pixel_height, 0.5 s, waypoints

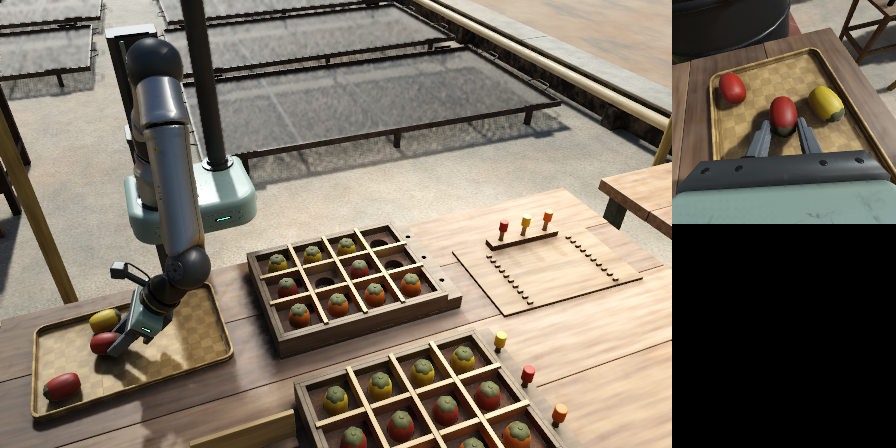R -419 770 686, -69 71 -11, -16 0 99, 36. Base. Camera 802, -1 59 81, 100 1 0

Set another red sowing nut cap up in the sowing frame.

R122304115507497471494 B500500500
